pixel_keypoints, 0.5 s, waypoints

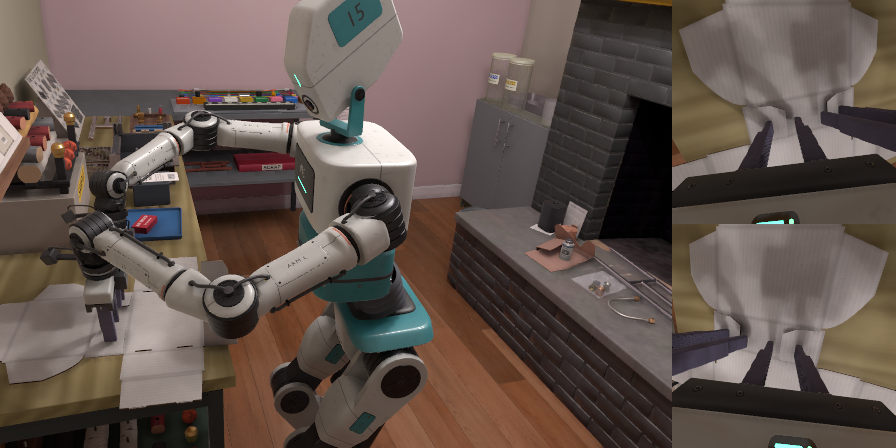R -492 168 1230, -1 98 20, -25 -20 95, 39. L -467 214 1138, -13 77 62, -22 -64 74, 40. Base. Camera 1559, 7 -90 -43

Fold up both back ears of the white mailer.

R278521499276605497289590504 L272574482283622484272657475 B500500500
